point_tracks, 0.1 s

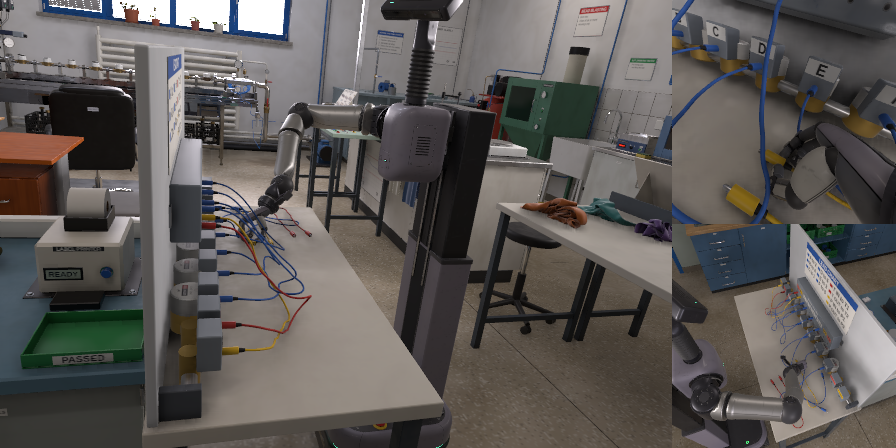R -237 56 1318, 7 98 -20, -95 0 -32, 3, tips 15 27 90, 16 48 92, 6 37 62, -9 34 55. Base. Camera 1352, 10 -94 -32
0: (249.7, 201.7, 1.342)
1: (255.2, 242.7, 1.322)
2: (247.0, 242.9, 1.315)
3: (0.015, 0.027, 0.090)
4: (0.016, 0.048, 0.092)
5: (0.006, 0.037, 0.062)
6: (-0.009, 0.034, 0.055)
base: (0.000, 0.000, 0.000)

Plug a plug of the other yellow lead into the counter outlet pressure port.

0: (249.8, 200.5, 1.342)
1: (254.9, 241.6, 1.321)
2: (247.7, 241.7, 1.314)
3: (0.017, 0.043, 0.082)
4: (0.019, 0.033, 0.082)
5: (0.006, 0.037, 0.060)
6: (-0.009, 0.034, 0.053)
